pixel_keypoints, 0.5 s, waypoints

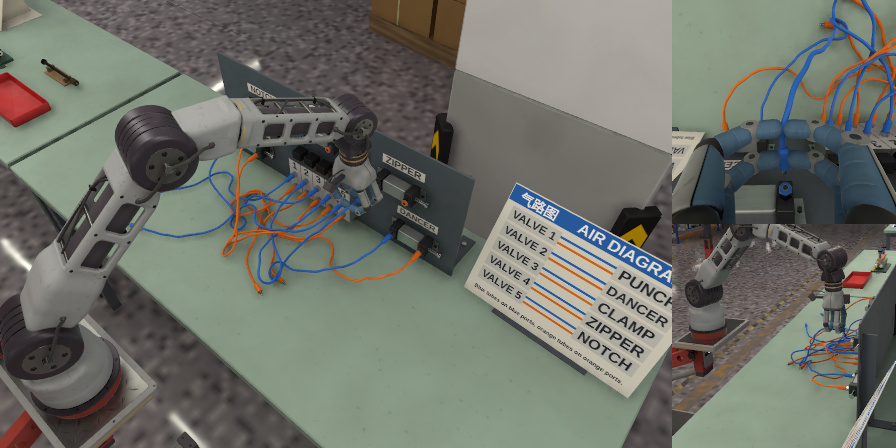R 44 -44 1208, 5 64 77, -76 -47 44, 0, tips 19 -9 129, 18 7 129, -18 11 131, -18 -12 131. Base. Camera 1089, -2 -67 -74

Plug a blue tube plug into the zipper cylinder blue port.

R520413505522470506519466504t500514490i500478485m500475482r500526482 B500500500
